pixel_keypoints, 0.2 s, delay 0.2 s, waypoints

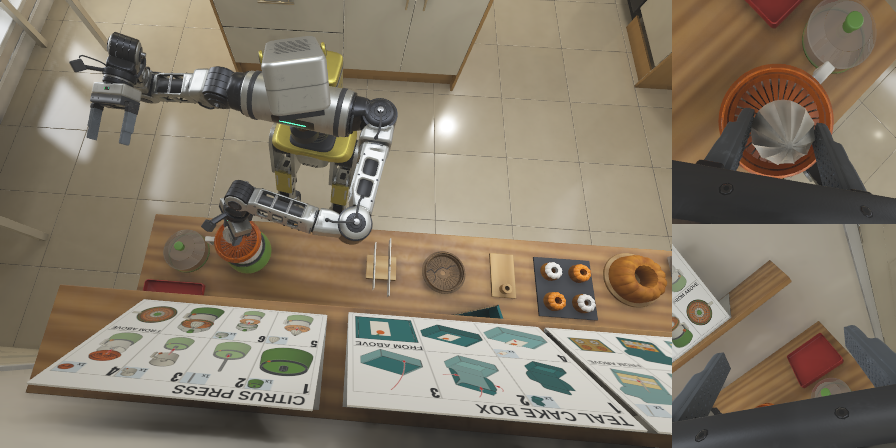R -537 -205 845, -21 98 2, -89 -20 41, 110. L -306 26 1050, -34 46 82, -46 -84 28, 56. Base. Camera 1222, 0 -32 -95

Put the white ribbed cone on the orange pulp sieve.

R283293500 L403489525394503521403531524 B500500500
